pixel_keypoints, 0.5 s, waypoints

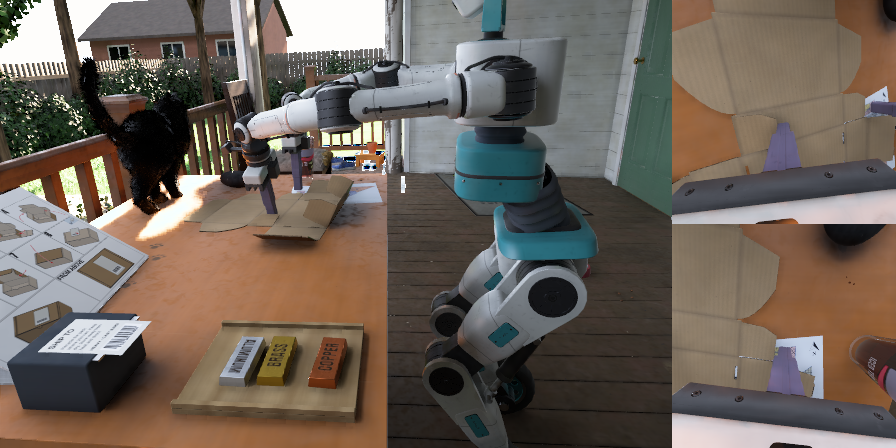R -121 -122 1465, 4 94 35, 22 -35 91, 0. L -176 -33 1256, 11 76 64, 19 -65 73, 0. Base. Camera 413, -5 -94 -35

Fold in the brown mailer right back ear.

R458389501460445501461443501 L427437506438486505436493505 B500500500
